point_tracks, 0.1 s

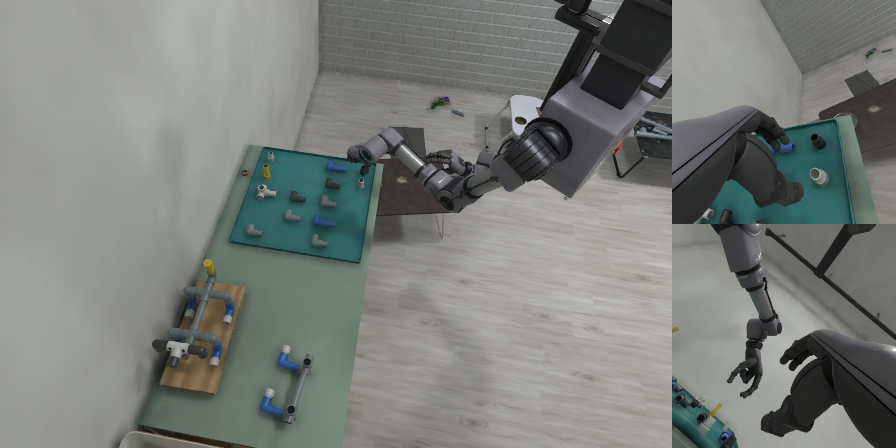R 368 -229 1750, -97 2 23, -21 -46 -86, 73, tips 15 3 125, 25 91 126, 5 91 126, -11 40 66, -27 38 59. L 100 -227 1739, -3 57 82, 35 77 -53, 55, tips 15 -12 124, 24 -82 125, 5 -82 125, -11 -40 66, -27 -38 59. Base. Camera 1428, 3 -57 -82
0: (460.7, 163.1, 1.722)
1: (429.3, 171.3, 1.790)
2: (428.5, 157.7, 1.710)
3: (0.015, 0.003, 0.125)
4: (0.025, 0.091, 0.126)
5: (0.005, 0.091, 0.126)
6: (-0.011, 0.040, 0.066)
7: (-0.027, 0.038, 0.059)
10: (363.2, 142.4, 1.641)
11: (364.4, 171.5, 1.719)
12: (356.9, 157.9, 1.759)
13: (0.015, -0.012, 0.124)
14: (0.024, -0.082, 0.125)
15: (0.005, -0.082, 0.125)
16: (-0.011, -0.040, 0.066)
17: (-0.027, -0.038, 0.059)
base: (0.000, 0.000, 0.000)

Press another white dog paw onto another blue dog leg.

4: (0.024, 0.091, 0.126)
10: (363.4, 146.4, 1.662)
11: (364.4, 175.0, 1.741)
12: (357.0, 161.4, 1.781)
13: (0.015, -0.012, 0.125)
14: (0.024, -0.083, 0.125)
15: (0.005, -0.081, 0.125)
